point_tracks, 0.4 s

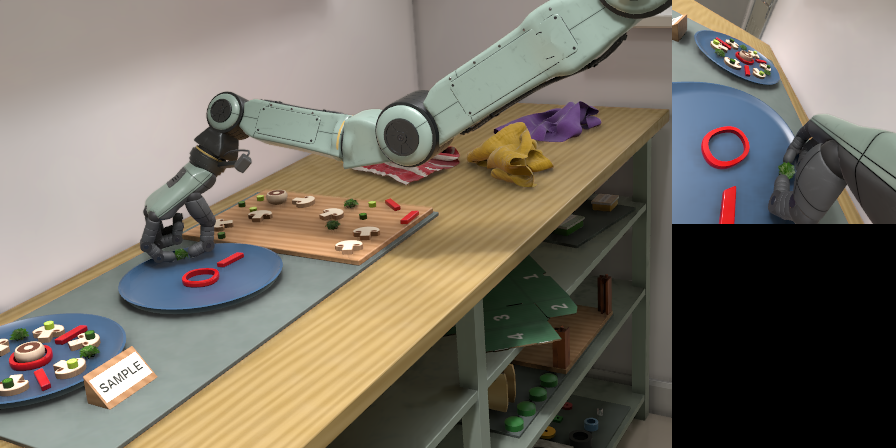R -264 62 1682, 9 94 33, -95 18 -26, 10, tips 22 35 128, 24 75 130, 8 52 85, -13 49 76. Base. Camera 627, -10 -93 -34
0: (170.6, 192.6, 1.642)
1: (189.3, 257.6, 1.686)
2: (171.9, 260.9, 1.678)
3: (0.022, 0.035, 0.128)
4: (0.024, 0.075, 0.130)
5: (0.008, 0.052, 0.085)
6: (-0.013, 0.049, 0.076)
base: (0.000, 0.000, 0.000)

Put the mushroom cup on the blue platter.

0: (172.2, 196.5, 1.645)
1: (190.4, 261.4, 1.689)
2: (172.7, 264.7, 1.681)
3: (0.022, 0.034, 0.128)
4: (0.023, 0.075, 0.130)
